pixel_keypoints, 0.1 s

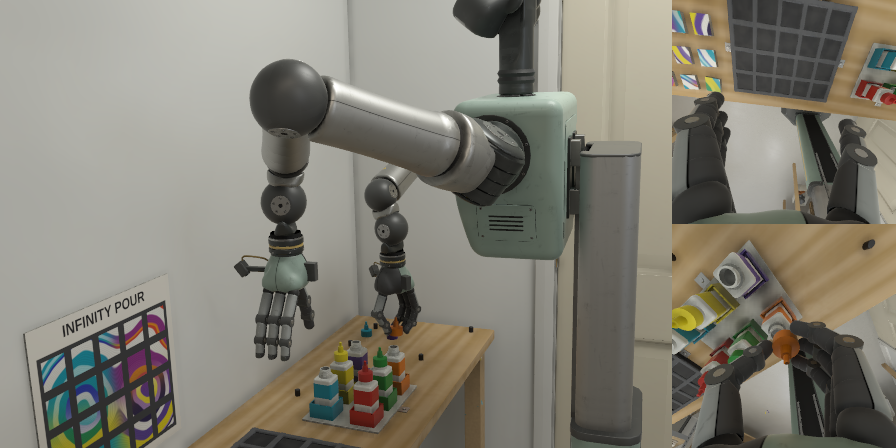R 137 237 1763, 5 98 20, 84 -15 52, 27, tips 0 -21 144, 23 16 145, 0 23 147, -23 15 145. L -77 191 1310, 4 98 20, 37 -20 91, 126, tips 0 76 145, 23 -74 147, 0 -74 147, -23 -74 147. Base. Camera 1575, -4 -98 -20

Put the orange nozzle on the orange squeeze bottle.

R553582494549659496560653493t500507498i500500500m500491498r500500500 L451563500 B500500500
